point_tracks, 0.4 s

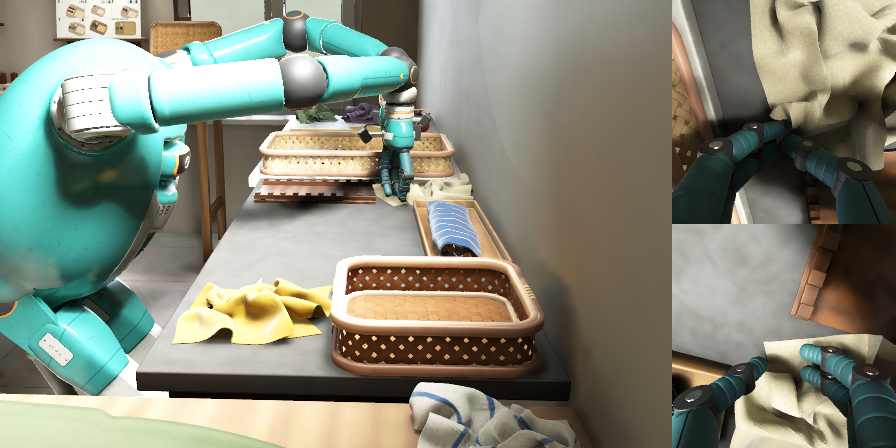R 126 -68 1564, 1 96 27, -30 -26 92, 31, tips 0 -25 146, 12 23 147, -12 23 147. L 126 -120 1709, 2 94 35, -24 35 -91, 0, tips 0 6 143, 12 -8 146, -12 -8 146. Base. Camera 391, 0 -96 -27
0: (397.6, 131.2, 1.531)
1: (401.4, 192.5, 1.541)
2: (392.0, 187.2, 1.587)
3: (0.000, -0.025, 0.146)
4: (0.012, 0.023, 0.147)
5: (-0.012, 0.023, 0.147)
10: (391.8, 116.3, 1.667)
11: (390.7, 170.6, 1.700)
12: (392.2, 168.1, 1.718)
13: (0.000, 0.006, 0.143)
14: (0.012, -0.008, 0.146)
15: (-0.012, -0.008, 0.146)
base: (0.000, 0.000, 0.000)

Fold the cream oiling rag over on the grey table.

0: (398.0, 136.5, 1.532)
1: (401.7, 197.8, 1.541)
2: (392.1, 192.0, 1.589)
5: (-0.012, 0.024, 0.147)
10: (391.9, 116.4, 1.666)
11: (390.8, 170.7, 1.700)
12: (392.3, 168.2, 1.718)
13: (0.000, -0.005, 0.138)
14: (0.012, 0.002, 0.141)
15: (-0.012, 0.003, 0.141)
